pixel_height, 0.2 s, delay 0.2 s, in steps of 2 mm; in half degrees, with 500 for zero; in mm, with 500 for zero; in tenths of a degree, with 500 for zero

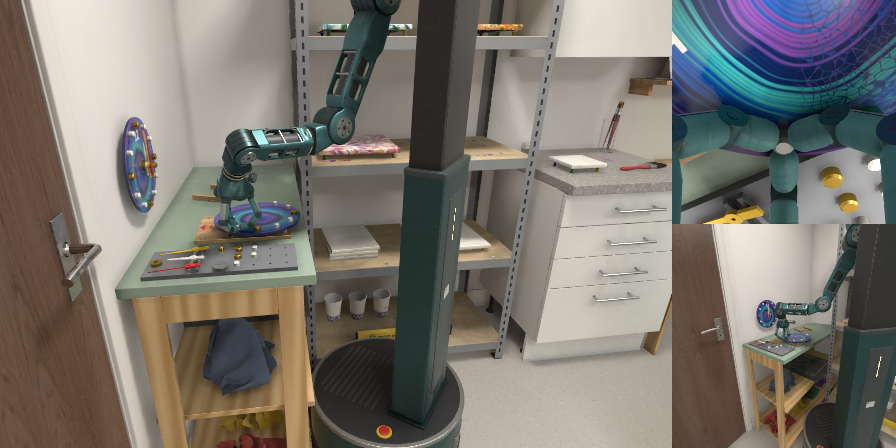R -258 436 1033, 0 100 0, 62 0 -78, 9, tips 0 -13 136, 11 6 136, -11 6 136. Base. Camera 1330, 0 38 93, 100 0 0

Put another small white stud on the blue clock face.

R237229447500500500506t500496500i503501500m497502500 B500500500
